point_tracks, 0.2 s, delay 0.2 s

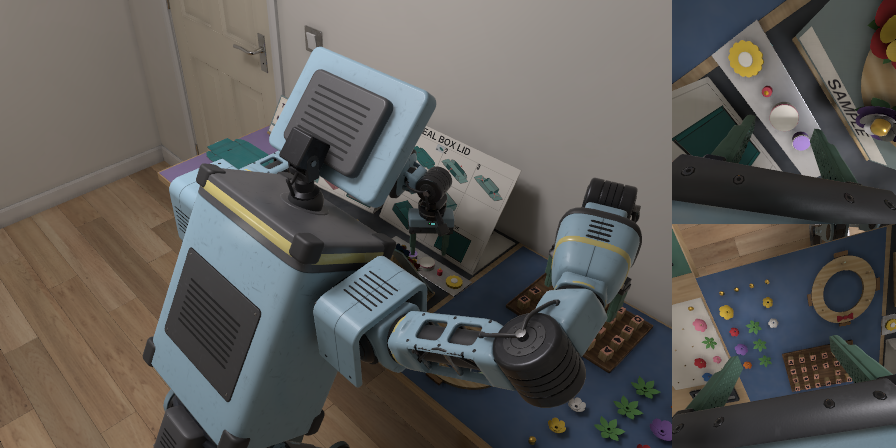R 439 130 1092, 3 78 62, -66 -45 60, 110. L 244 68 1603, 3 79 62, -100 0 5, 70. Base. Camera 1917, -3 -79 -62
0: (594.6, 244.3, 1.018)
1: (612.8, 314.7, 1.053)
2: (547.5, 277.0, 1.131)
10: (430.5, 212.6, 1.529)
11: (410.2, 248.7, 1.605)
12: (444.4, 248.9, 1.601)
base: (0.000, 0.000, 0.000)

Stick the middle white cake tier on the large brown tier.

0: (594.5, 244.3, 1.018)
1: (612.7, 314.6, 1.053)
2: (547.4, 277.0, 1.131)
10: (429.6, 219.4, 1.543)
11: (409.7, 254.9, 1.619)
12: (443.6, 255.0, 1.615)
